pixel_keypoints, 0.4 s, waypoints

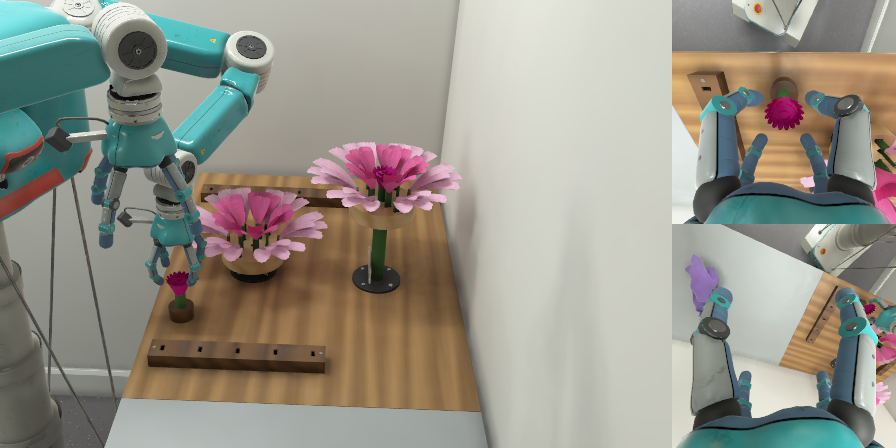R -233 -16 971, -4 85 52, 43 -45 78, 126, tips 0 -73 123, 72 0 123, 0 72 123, -72 0 123. L -290 86 1460, -4 85 52, -70 -40 59, 63, tips 0 38 123, 38 0 123, 0 -38 123, -38 0 123. Base. Camera 946, 4 -85 -52

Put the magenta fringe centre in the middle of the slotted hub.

R301344500t500500500i500500500m500500500r500500500 L338493505328561506357592504t500500500i500500500m500500500r500500500 B500500500
